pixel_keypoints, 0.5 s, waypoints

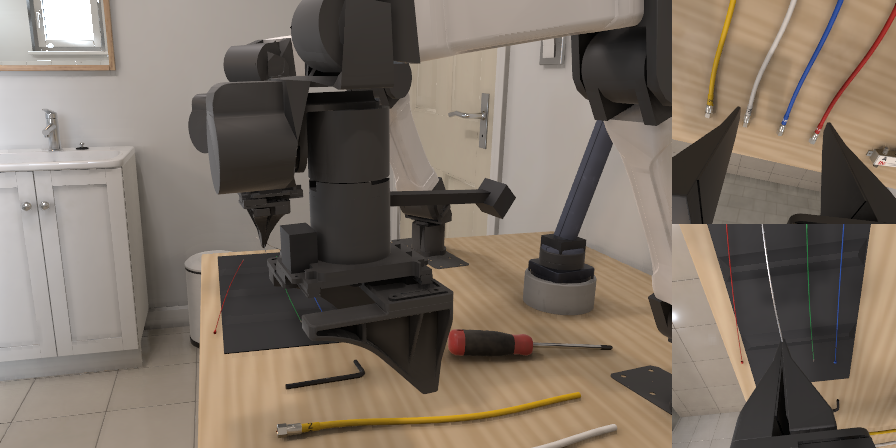R -107 23 869, 4 97 24, 95 -11 28, 0. L 56 103 467, 3 97 25, 31 23 -92, 75. Camera 337, -1 -97 -25

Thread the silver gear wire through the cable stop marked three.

R435278561416395537429398535 L569471500
